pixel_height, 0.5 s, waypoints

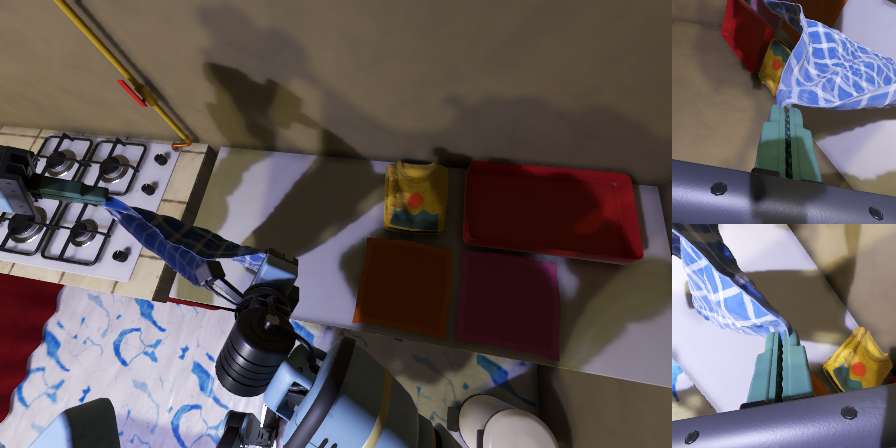R -164 505 131, -18 71 68, 54 -51 67, 2. L -400 377 204, 76 64 6, -64 77 -6, 2. Base. Camera 898, -10 93 35, 99 11 0

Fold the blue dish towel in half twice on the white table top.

R275246438489489474501 L099199511500501502501
